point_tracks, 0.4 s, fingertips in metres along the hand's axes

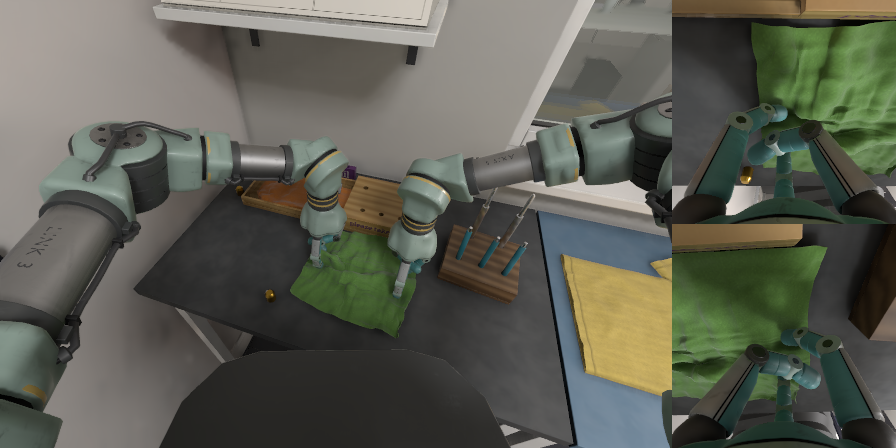R 147 101 651, 0 68 74, 63 57 -53, 44, tips 0 28 103, 4 2 144, -49 28 150. L -26 59 688, 0 69 73, 98 -15 14, 30, tips 0 -28 103, 4 -2 145, -31 -18 151. Base. Head -1 47. Camera 565, 0 -68 -74
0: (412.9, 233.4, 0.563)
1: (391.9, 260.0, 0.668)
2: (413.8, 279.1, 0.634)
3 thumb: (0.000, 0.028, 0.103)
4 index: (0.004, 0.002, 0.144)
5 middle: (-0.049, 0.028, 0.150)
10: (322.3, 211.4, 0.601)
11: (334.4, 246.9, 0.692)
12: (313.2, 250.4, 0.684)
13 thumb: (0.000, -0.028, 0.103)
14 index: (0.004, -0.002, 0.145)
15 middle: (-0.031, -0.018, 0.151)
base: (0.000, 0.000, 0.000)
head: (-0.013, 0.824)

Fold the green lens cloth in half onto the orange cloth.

0: (413.1, 233.4, 0.565)
1: (395.6, 262.5, 0.666)
2: (410.3, 275.3, 0.643)
3 thumb: (0.000, 0.028, 0.102)
5 middle: (-0.028, 0.016, 0.150)
10: (322.1, 212.3, 0.604)
11: (331.0, 247.3, 0.695)
12: (316.5, 249.8, 0.691)
13 thumb: (0.000, -0.028, 0.102)
14 index: (0.004, -0.002, 0.144)
15 middle: (-0.010, -0.006, 0.146)
